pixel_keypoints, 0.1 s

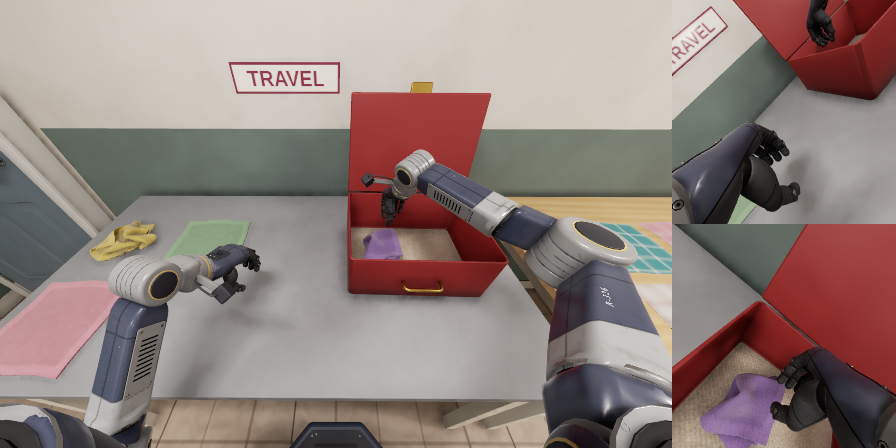R 164 -19 717, 0 82 57, 1 -57 82, 27, tips 15 26 124, 21 67 125, 4 68 125, -13 68 122, -28 70 109. L -221 132 563, 6 62 78, -34 75 -57, 40, tips 15 -19 124, 21 -74 125, 4 -74 125, -13 -75 121, -28 -77 109. Base. Head 0 42. Camera 1408, 0 -74 -67

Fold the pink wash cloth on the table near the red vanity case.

R557433473552490486550480475t500500500i500500500m500500500r500500500 L391539500404595496419559504t500500500i500500500m500499500r500500500l500500500 B500500500
